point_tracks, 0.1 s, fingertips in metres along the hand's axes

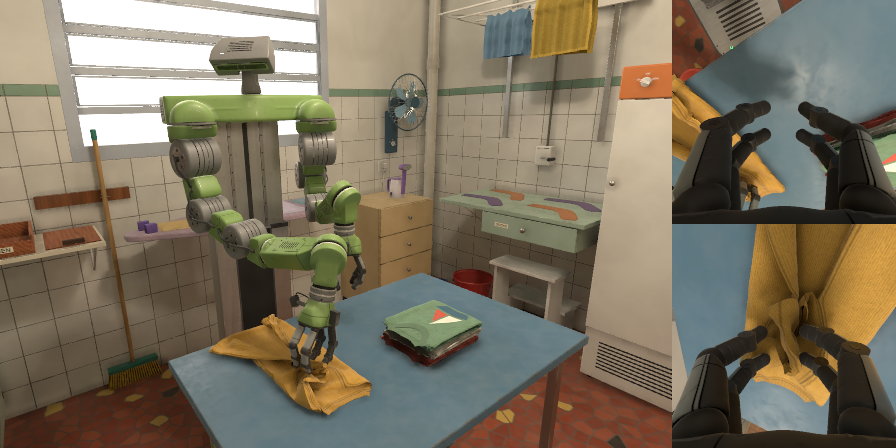R -58 317 949, -17 98 6, 58 5 81, 35, tips 18 -25 147, 18 25 147, -18 25 147, -18 -25 146. L 27 171 1202, 2 97 26, 99 -5 11, 30, tips 18 23 146, 18 -23 146, -18 -23 146, -18 23 146. Base. Camera 599, -2 -97 -26
0: (318.5, 310.5, 0.942)
1: (302.0, 364.2, 0.926)
2: (317.1, 358.9, 0.971)
3 thumb: (0.018, -0.025, 0.147)
4 index: (0.018, 0.025, 0.147)
5 middle: (-0.018, 0.025, 0.147)
6 ring: (-0.018, -0.025, 0.146)
10: (343.5, 242.5, 1.171)
11: (352.7, 281.4, 1.204)
12: (335.7, 282.5, 1.199)
13 thumb: (0.018, 0.023, 0.146)
14 index: (0.018, -0.023, 0.146)
15 middle: (-0.018, -0.023, 0.146)
16 ring: (-0.018, 0.023, 0.146)
base: (0.000, 0.000, 0.000)

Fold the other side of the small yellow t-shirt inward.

0: (319.2, 310.0, 0.942)
1: (304.3, 363.6, 0.931)
2: (319.2, 357.7, 0.974)
3 thumb: (0.018, -0.026, 0.147)
10: (343.5, 242.5, 1.171)
11: (352.7, 281.4, 1.204)
12: (335.7, 282.6, 1.199)
13 thumb: (0.018, 0.023, 0.147)
14 index: (0.018, -0.023, 0.147)
15 middle: (-0.018, -0.024, 0.146)
